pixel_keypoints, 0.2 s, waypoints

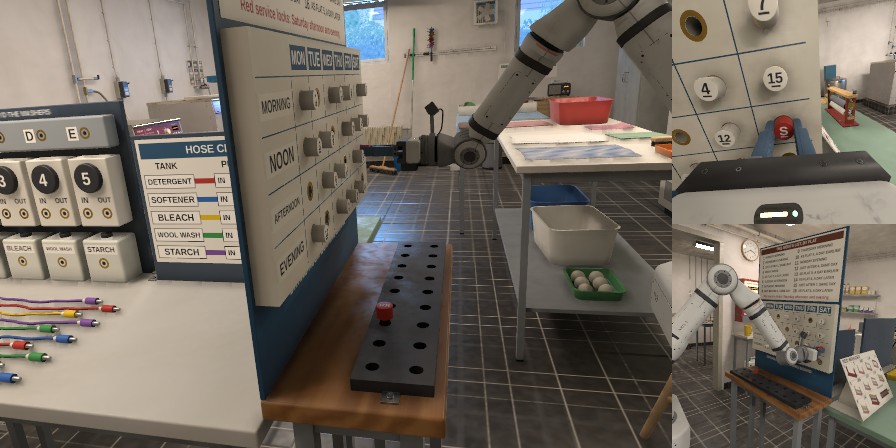R 69 -165 1091, -97 -1 24, 24 -24 94, 25. Camera 1249, -7 -96 -28

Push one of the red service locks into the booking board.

R582388501526392496530388506
